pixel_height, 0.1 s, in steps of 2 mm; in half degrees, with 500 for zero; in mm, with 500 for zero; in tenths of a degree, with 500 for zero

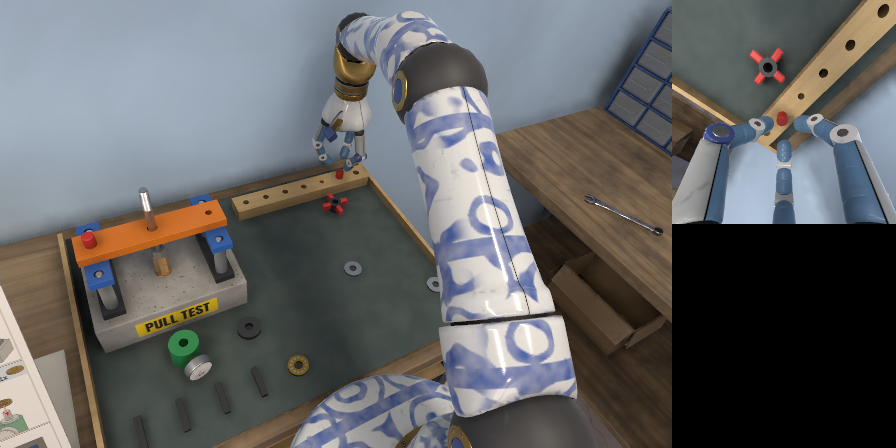R 77 587 735, 1 100 -1, -63 1 78, 28, tips 0 -22 146, 19 11 147, -19 11 147. Base. Camera 1453, 8 73 68, 99 -11 0

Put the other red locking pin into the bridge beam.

R340165423501501500501t500500500i500500500m499500500
